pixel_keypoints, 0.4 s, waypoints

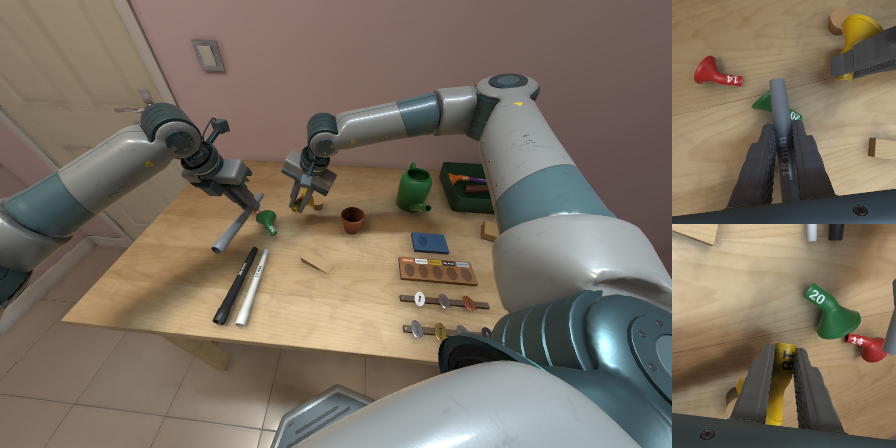R -118 -56 680, -36 51 78, -88 -47 -10, 21. L -231 -50 608, 16 40 90, 97 8 -21, 18. Base. Head -26 46. Camera 545, 0 -69 -72

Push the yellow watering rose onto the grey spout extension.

R503378562487426538482420544 L424397601456440556451439560 B500499500
